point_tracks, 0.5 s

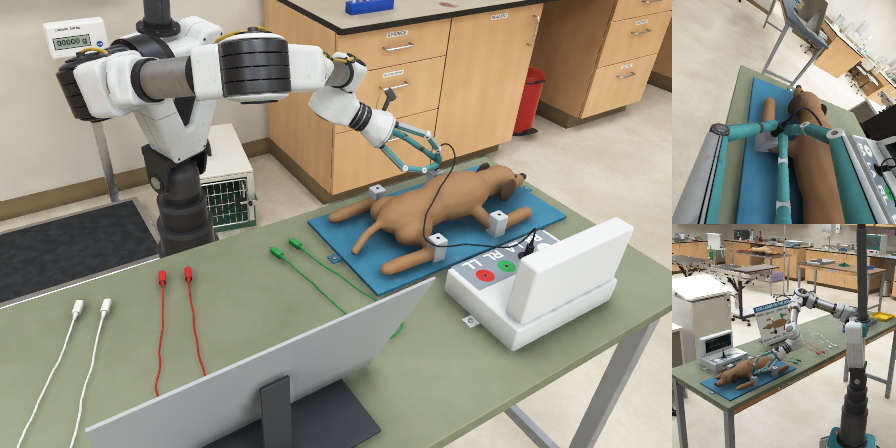R 232 -146 1302, 84 39 38, 15 50 -85, 6, tips 0 -17 199, 2 3 197, -7 2 198. Base. Camera 728, 3 -81 -59
0: (394.2, 136.3, 1.257)
1: (433.9, 157.5, 1.313)
2: (437.4, 162.0, 1.291)
3: (0.000, -0.017, 0.199)
4: (0.002, 0.003, 0.197)
5: (-0.007, 0.002, 0.198)
base: (0.000, 0.000, 0.000)

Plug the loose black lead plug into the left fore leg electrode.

0: (393.8, 139.6, 1.261)
1: (431.7, 158.7, 1.328)
2: (438.3, 167.5, 1.285)
3: (0.000, 0.014, 0.186)
4: (-0.017, -0.022, 0.183)
5: (0.013, -0.019, 0.186)
